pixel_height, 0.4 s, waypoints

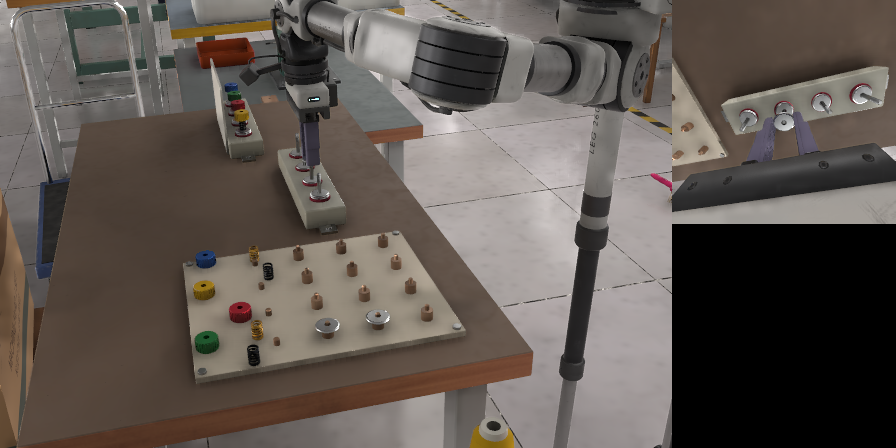R -60 454 1125, 0 100 0, -23 0 97, 26. Base. Camera 527, -2 46 89, 100 4 0

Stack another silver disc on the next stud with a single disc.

R310158064500500500494
